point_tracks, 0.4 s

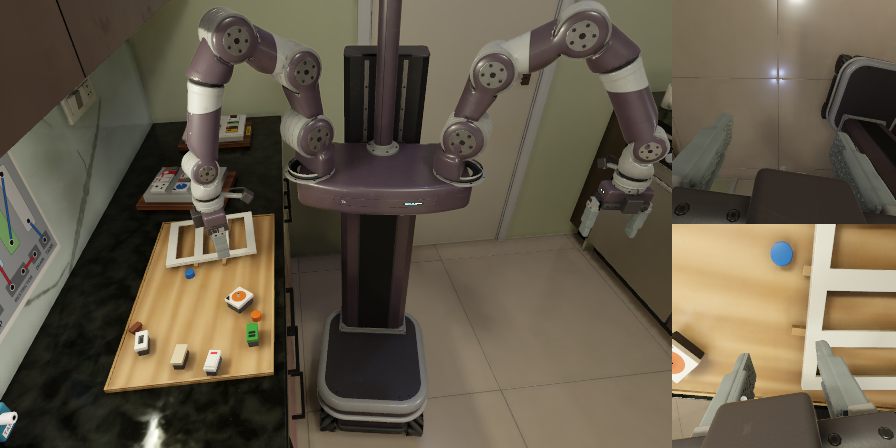R -288 52 1059, 2 78 62, -42 -56 71, 59. L 639 14 1004, 2 79 61, -100 -2 6, 94. Base. Camera 770, -2 -79 -61
0: (209.3, 204.8, 0.985)
1: (222.8, 253.5, 1.031)
2: (215.5, 234.6, 1.088)
10: (626.8, 185.8, 0.930)
11: (581.5, 228.3, 1.007)
12: (631.7, 229.5, 1.000)
base: (0.000, 0.000, 0.000)

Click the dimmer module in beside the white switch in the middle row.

0: (220.4, 229.3, 0.914)
1: (241.2, 277.4, 0.967)
2: (219.0, 262.6, 1.008)
10: (626.8, 185.8, 0.931)
11: (581.5, 228.3, 1.007)
12: (631.7, 229.6, 1.000)
